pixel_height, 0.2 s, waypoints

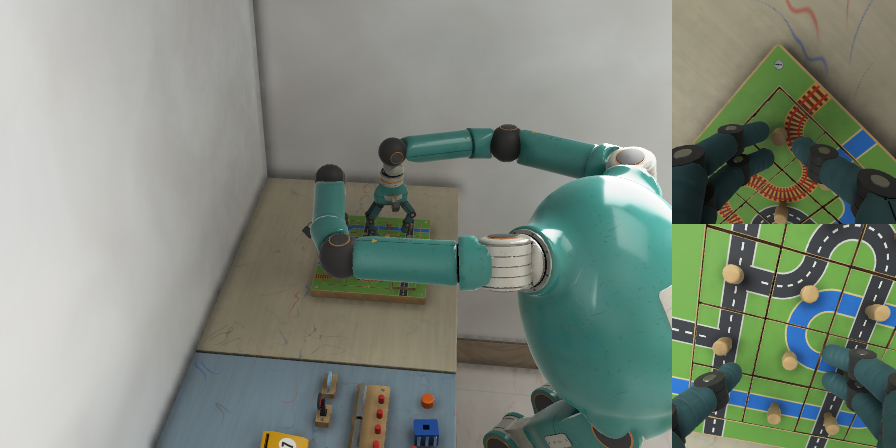R 118 1149 1658, -2 100 -1, -99 -2 -16, 61, tips 0 -41 145, 12 37 147, -12 37 147. L -29 1150 1509, 2 99 -13, -53 12 84, 15, tips 0 15 145, 12 -19 147, -12 -15 147. Base. Camera 1199, -1 56 83, 100 2 0

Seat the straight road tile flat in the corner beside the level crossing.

R393220076500500500501t500500500i500501500m500501500 L333255076504515501542t500524500i500478500m500477500 B500500500
